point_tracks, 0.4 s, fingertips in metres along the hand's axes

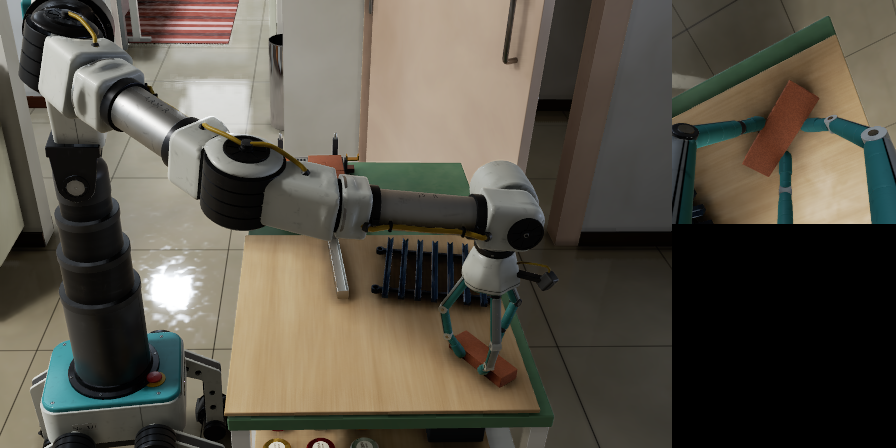R 224 206 1207, -1 85 53, -81 30 -50, 43, tips 0 -30 199, 23 15 199, -22 15 199. Camera 840, 2 -85 -53
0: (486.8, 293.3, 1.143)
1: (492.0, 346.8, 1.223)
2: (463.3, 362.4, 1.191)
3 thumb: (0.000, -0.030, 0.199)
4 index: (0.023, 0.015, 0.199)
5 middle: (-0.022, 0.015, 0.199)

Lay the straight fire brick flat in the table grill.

0: (486.9, 274.7, 1.131)
1: (488.7, 331.7, 1.207)
2: (466.4, 343.2, 1.183)
3 thumb: (0.000, -0.018, 0.196)
4 index: (0.015, 0.005, 0.196)
5 middle: (-0.013, 0.004, 0.196)
